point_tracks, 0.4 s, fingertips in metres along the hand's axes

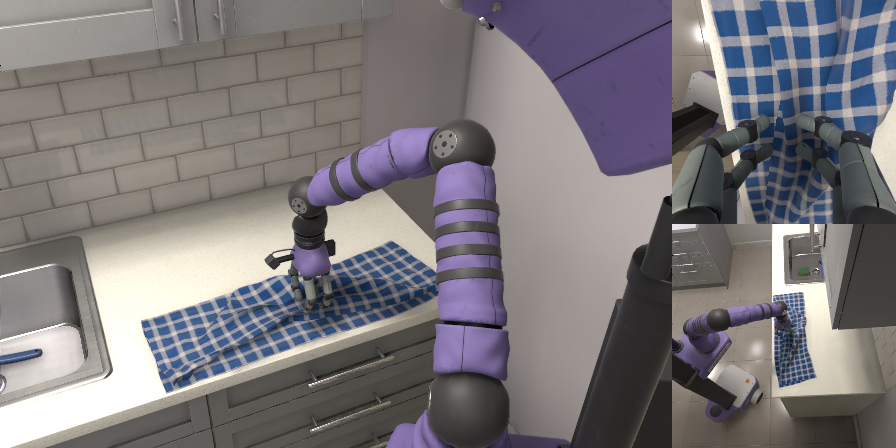R -52 156 1364, 0 82 57, -42 -52 75, 27, tips 18 -22 146, 18 21 146, -18 21 146, -18 -21 146. Camera 1860, 0 -82 -57
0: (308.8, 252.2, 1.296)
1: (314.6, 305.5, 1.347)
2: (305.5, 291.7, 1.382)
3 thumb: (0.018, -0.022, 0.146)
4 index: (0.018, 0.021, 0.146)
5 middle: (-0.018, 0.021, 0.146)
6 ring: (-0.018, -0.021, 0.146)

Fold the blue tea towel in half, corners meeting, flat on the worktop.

0: (304.0, 262.4, 1.309)
1: (310.1, 314.2, 1.361)
2: (300.9, 301.7, 1.393)
3 thumb: (0.018, -0.021, 0.147)
4 index: (0.018, 0.021, 0.147)
5 middle: (-0.018, 0.021, 0.147)
6 ring: (-0.018, -0.021, 0.147)
